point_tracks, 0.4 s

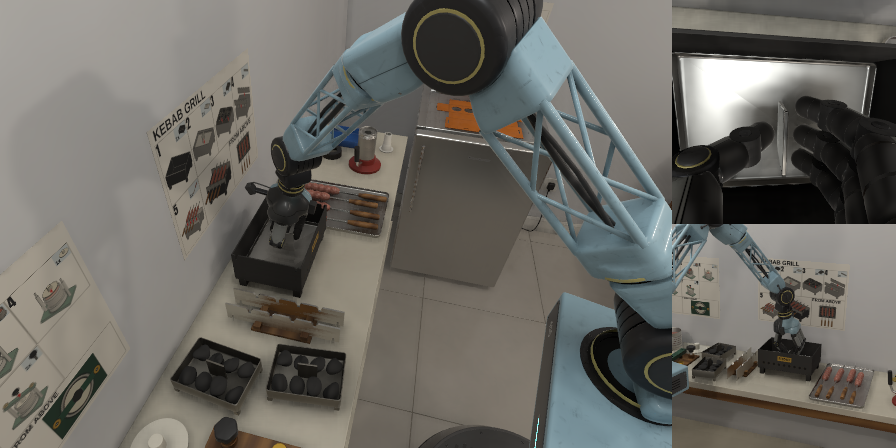R -136 29 1044, -20 63 75, 25 -71 66, 18, tips 0 -22 176, 30 19 178, 0 19 178, -30 20 178. Base. Camera 1658, 4 -75 -66
0: (287.0, 203.2, 0.953)
1: (279.4, 239.7, 1.031)
2: (284.3, 228.9, 1.056)
3: (0.000, -0.022, 0.176)
4: (0.030, 0.019, 0.178)
5: (0.000, 0.019, 0.178)
6: (-0.030, 0.020, 0.178)
base: (0.000, 0.000, 0.000)

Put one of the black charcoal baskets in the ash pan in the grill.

0: (286.9, 197.9, 0.938)
1: (279.2, 235.4, 1.016)
2: (284.1, 224.6, 1.041)
3: (0.000, -0.021, 0.176)
5: (0.000, 0.020, 0.178)
